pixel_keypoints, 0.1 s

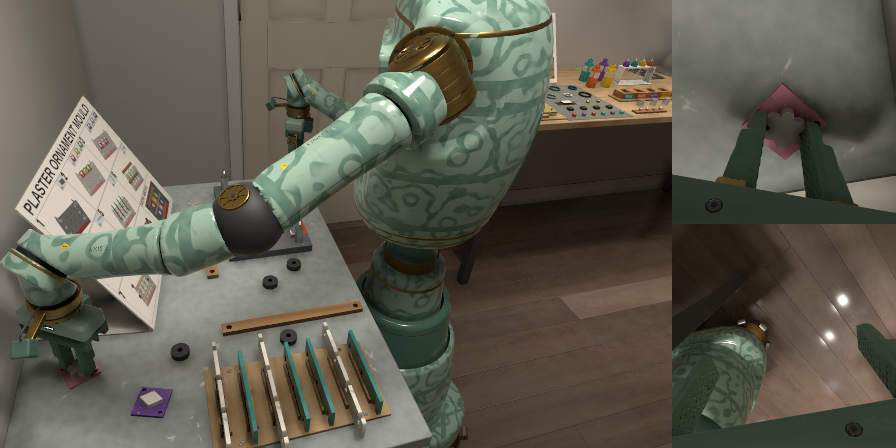R -120 -214 1479, -8 81 58, 14 -56 82, 110. L -407 220 774, -8 81 58, -96 -22 17, 28. Base. Camera 679, 8 -81 -58

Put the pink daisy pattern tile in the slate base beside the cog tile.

R461337500 L223620494235699491247704497 B500500500
